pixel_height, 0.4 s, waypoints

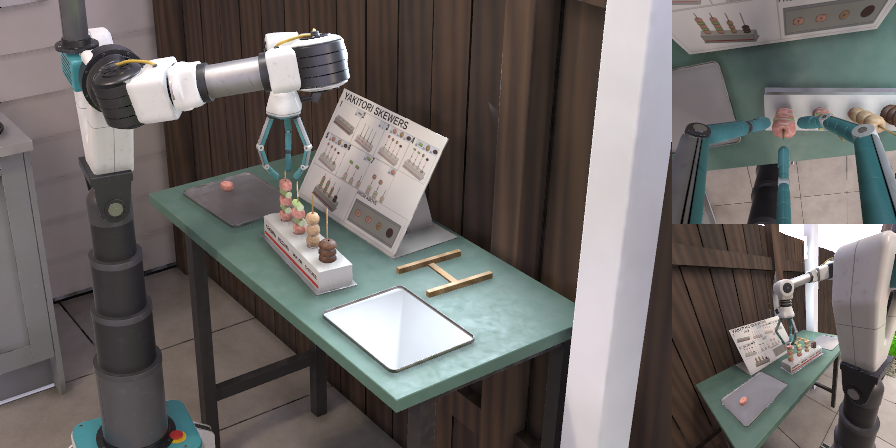R -126 978 2224, 1 100 0, -7 0 -100, 40, tips 0 -26 199, 23 13 199, -23 13 200. Base. Camera 1156, -1 45 89, 100 1 0

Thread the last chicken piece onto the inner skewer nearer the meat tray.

R269147210500464501501t500500500i500500500m500500500 B500500500
